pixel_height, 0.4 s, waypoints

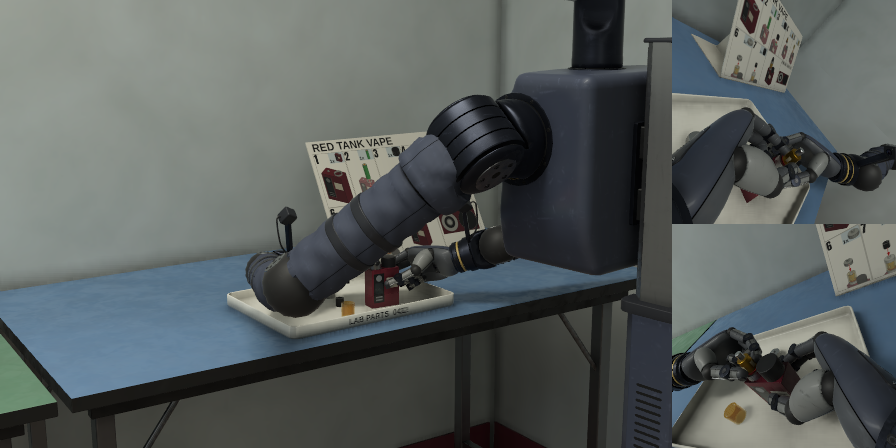R 87 481 1754, -82 43 -38, -42 0 91, 23, tips 16 27 124, 24 65 126, 7 66 125, -10 43 56, -22 42 51. L 60 440 1743, 99 14 4, 4 1 -100, 2, tips 17 -35 123, 16 -59 124, 6 -44 67, -10 -41 59, -21 -40 54. Base. Camera 532, 0 21 98, 100 2 0

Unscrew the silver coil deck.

R385280051500506500485t504531488i498482494m499487495r500499500l501499501 L371262089499494500498t502466482i507533480m500500497r500499498l500499498
